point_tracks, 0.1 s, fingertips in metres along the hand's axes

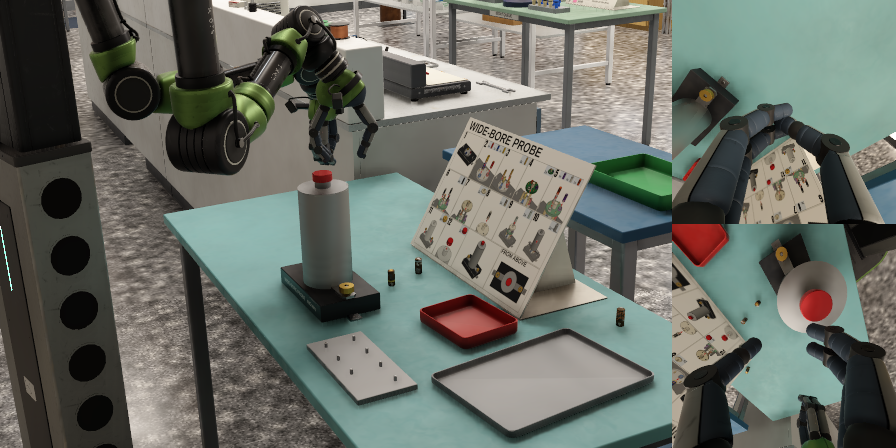R 14 -136 1738, 5 93 36, -100 4 1, 49, tips 0 -34 145, 12 33 147, -12 33 146. L -19 -137 1979, 5 94 34, 41 -33 85, 0, tips 0 -2 141, 12 0 144, -12 2 144. Base. Camera 1511, -5 -94 -34
0: (339.6, 86.6, 1.694)
1: (361.0, 149.2, 1.737)
2: (323.8, 150.9, 1.738)
3 thumb: (0.000, -0.034, 0.145)
4 index: (0.012, 0.033, 0.147)
5 middle: (-0.012, 0.033, 0.146)
10: (323.2, 102.7, 1.938)
11: (328.2, 157.0, 1.987)
12: (324.2, 159.6, 1.970)
13 thumb: (0.000, -0.002, 0.141)
14 index: (0.012, 0.000, 0.144)
15 middle: (-0.012, 0.002, 0.144)
base: (0.000, 0.000, 0.000)

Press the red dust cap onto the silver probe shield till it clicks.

0: (366.6, 80.9, 1.729)
1: (387.2, 142.2, 1.772)
2: (350.7, 144.0, 1.773)
10: (323.3, 102.8, 1.938)
11: (328.2, 157.1, 1.988)
12: (324.2, 159.7, 1.971)
13 thumb: (0.000, -0.022, 0.126)
14 index: (0.012, 0.018, 0.133)
15 middle: (-0.012, 0.020, 0.133)
